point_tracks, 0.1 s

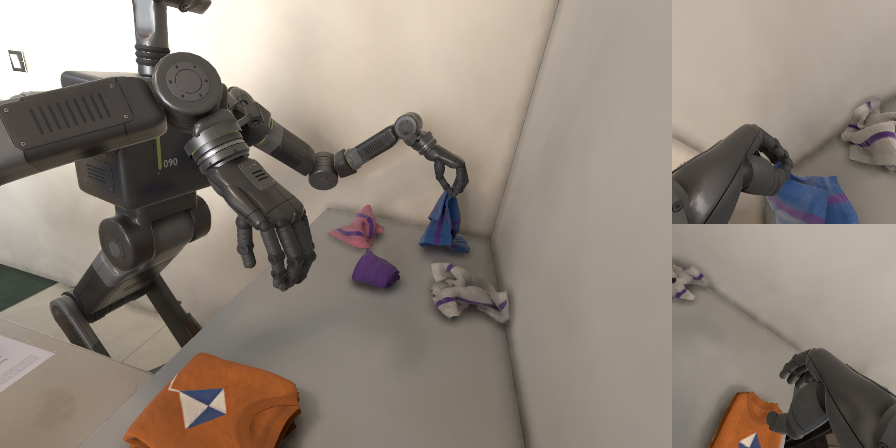R -82 53 465, -10 91 40, 92 23 -31, 50, tips 15 14 124, 21 79 125, 4 79 125, -12 79 122, -28 81 110. L 323 -89 1026, 15 94 31, -93 2 37, 0, tips 15 -48 121, 21 -55 124, 4 -59 125, -13 -53 122, -28 -56 109. Base. Camera 1304, 9 -91 -40
0: (273.4, 173.8, 0.417)
1: (247.7, 257.3, 0.476)
2: (295.0, 272.0, 0.454)
3: (0.015, 0.014, 0.124)
4: (0.021, 0.079, 0.125)
5: (0.004, 0.079, 0.125)
6: (-0.012, 0.079, 0.122)
7: (-0.028, 0.081, 0.110)
10: (447.5, 148.7, 0.989)
11: (446.0, 191.6, 1.029)
12: (453.4, 191.2, 1.022)
13: (0.015, -0.048, 0.121)
14: (0.021, -0.055, 0.124)
15: (0.004, -0.059, 0.125)
16: (-0.013, -0.053, 0.122)
17: (-0.028, -0.056, 0.109)
base: (0.000, 0.000, 0.000)

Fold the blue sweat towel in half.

0: (273.4, 173.9, 0.417)
1: (247.8, 257.5, 0.476)
2: (295.0, 272.1, 0.454)
3: (0.015, 0.014, 0.125)
7: (-0.028, 0.082, 0.110)
10: (445.4, 138.8, 0.983)
11: (445.6, 182.4, 1.021)
12: (453.2, 181.7, 1.013)
13: (0.017, -0.060, 0.115)
14: (0.020, -0.046, 0.121)
15: (0.004, -0.053, 0.123)
